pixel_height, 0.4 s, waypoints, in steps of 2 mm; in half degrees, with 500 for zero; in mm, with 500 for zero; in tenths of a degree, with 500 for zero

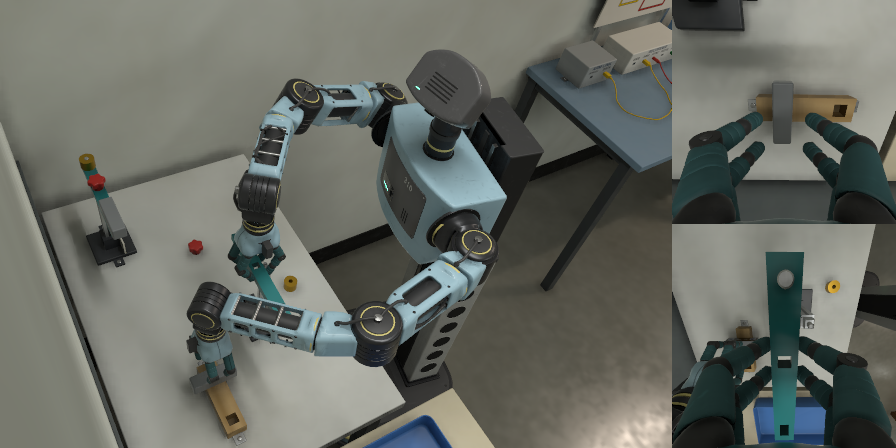R -34 1055 766, 0 100 0, 87 0 50, 21, tips 19 -18 131, 19 19 131, -19 19 131, -19 -19 131. L -107 1214 624, 0 100 0, 51 0 -86, 43, tips 19 30 131, 19 -30 131, -19 -30 131, -19 30 131. Base. Camera 2125, 10 76 64, 99 -12 0

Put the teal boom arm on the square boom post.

R263258525500499499485t500521491i500467483m500467483r500530484 L212362456500500500499t500500500i500500500m500500500r500500500 B500500500
